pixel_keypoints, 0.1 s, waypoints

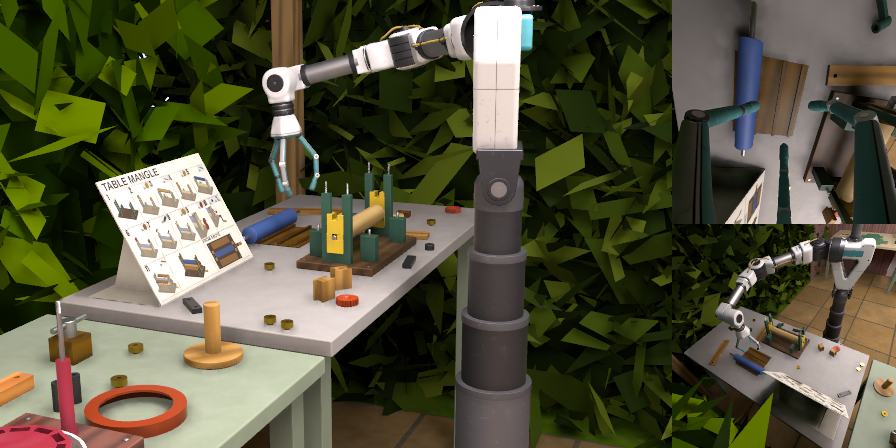R -113 -94 2520, 13 97 18, 72 4 -69, 84, tips 0 -48 199, 42 24 200, -42 24 199. Base. Camera 634, -1 -97 -24

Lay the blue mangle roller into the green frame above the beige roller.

R439398507425461505459463513t500500500i501500500m500500500 B500500500
